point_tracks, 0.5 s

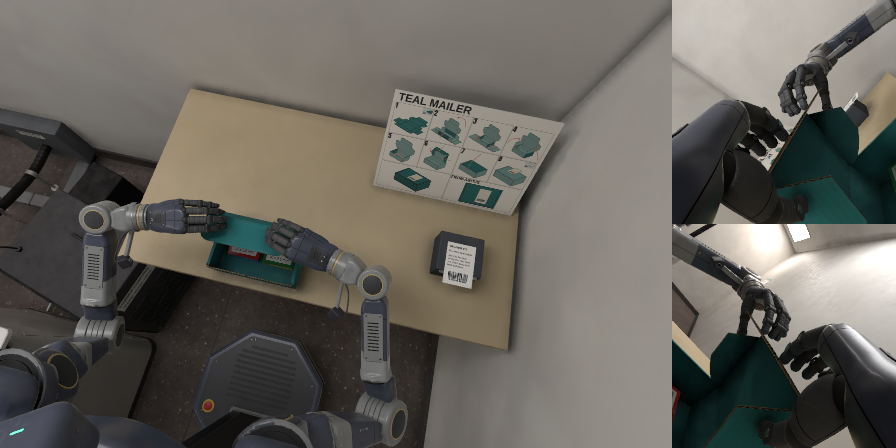R -121 39 861, -56 -31 77, -72 -28 -64, 63, tips 14 10 124, 21 87 126, 4 88 125, -13 85 122, -27 86 109. L -292 0 872, 74 -1 68, -68 -3 74, 61, tips 13 -10 124, 21 -86 125, 4 -87 125, -13 -84 122, -27 -85 109. Base. Camera 1883, 0 -32 -95
0: (309.4, 259.5, 0.769)
1: (297.3, 244.2, 0.887)
2: (268.8, 235.2, 0.834)
3: (0.014, 0.010, 0.124)
4: (0.021, 0.087, 0.126)
5: (0.004, 0.088, 0.125)
6: (-0.013, 0.085, 0.122)
7: (-0.027, 0.086, 0.109)
10: (158.9, 223.6, 0.791)
11: (205.4, 222.4, 0.902)
12: (220.0, 223.3, 0.843)
13: (0.013, -0.010, 0.124)
14: (0.021, -0.086, 0.125)
15: (0.004, -0.087, 0.125)
16: (-0.013, -0.084, 0.122)
17: (-0.027, -0.085, 0.109)
base: (0.000, 0.000, 0.000)

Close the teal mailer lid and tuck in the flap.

0: (306.6, 285.1, 0.794)
1: (292.6, 258.6, 0.900)
2: (271.8, 256.1, 0.861)
3: (0.016, 0.016, 0.124)
4: (0.020, 0.079, 0.126)
5: (0.004, 0.082, 0.125)
6: (-0.013, 0.078, 0.122)
7: (-0.027, 0.080, 0.109)
10: (158.3, 249.4, 0.817)
11: (205.4, 238.0, 0.919)
12: (216.8, 243.4, 0.866)
13: (0.015, -0.016, 0.124)
14: (0.021, -0.081, 0.125)
15: (0.004, -0.083, 0.125)
16: (-0.013, -0.079, 0.122)
17: (-0.027, -0.081, 0.109)
